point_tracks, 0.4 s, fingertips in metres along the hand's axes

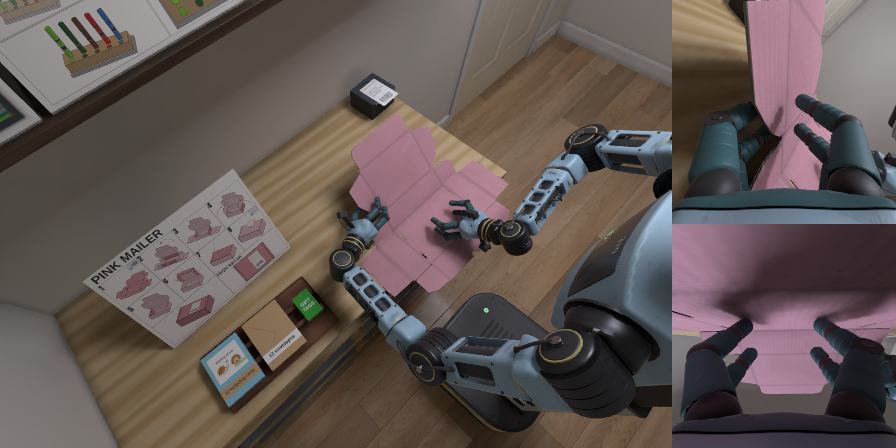R 325 -22 1042, -50 -25 83, -74 62 -26, 62, tips 18 -40 131, 19 39 131, -19 40 131, -19 -40 131. L 113 -50 1021, 44 -71 55, 67 -15 -73, 22, tips 19 19 131, 19 -19 131, -19 -19 131, -19 20 131. Base. Camera 1774, -8 -45 -89
0: (479.1, 226.2, 0.943)
1: (454.1, 207.0, 1.053)
2: (435.8, 224.3, 1.032)
3 thumb: (0.018, -0.040, 0.131)
4 index: (0.019, 0.039, 0.131)
5 middle: (-0.019, 0.040, 0.131)
6 ring: (-0.019, -0.040, 0.131)
10: (357.1, 235.9, 0.955)
11: (379.5, 204.3, 1.005)
12: (368.5, 207.1, 1.036)
13 thumb: (0.019, 0.019, 0.131)
14 index: (0.019, -0.019, 0.131)
15 middle: (-0.019, -0.019, 0.131)
16 ring: (-0.019, 0.020, 0.131)
base: (0.000, 0.000, 0.000)

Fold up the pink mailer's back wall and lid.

0: (477.5, 227.3, 0.954)
1: (453.6, 208.0, 1.064)
2: (434.6, 226.2, 1.043)
3 thumb: (0.021, -0.039, 0.132)
4 index: (0.019, 0.044, 0.132)
6 ring: (-0.019, -0.039, 0.131)
10: (368.4, 234.2, 0.948)
11: (393.1, 202.8, 0.992)
12: (380.1, 201.7, 1.018)
14 index: (0.019, -0.020, 0.131)
15 middle: (-0.019, -0.020, 0.131)
